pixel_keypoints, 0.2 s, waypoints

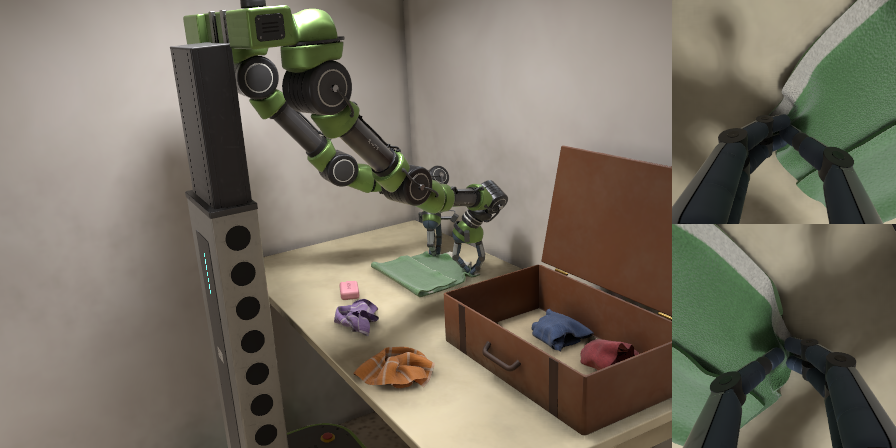R 404 134 2022, 11 94 32, 96 -2 -27, 0, tips 0 -8 146, 12 9 147, -12 9 147. L 321 88 2185, 11 94 32, -35 33 -87, 0, tips 0 4 145, 12 -2 146, -12 -1 146. Base. Camera 815, -9 -95 -31

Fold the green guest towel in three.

R626503494626558496633557496t500517491i500486493m500486493 L590482495594534497595530497t500486492i500510495m500512495 B500500500
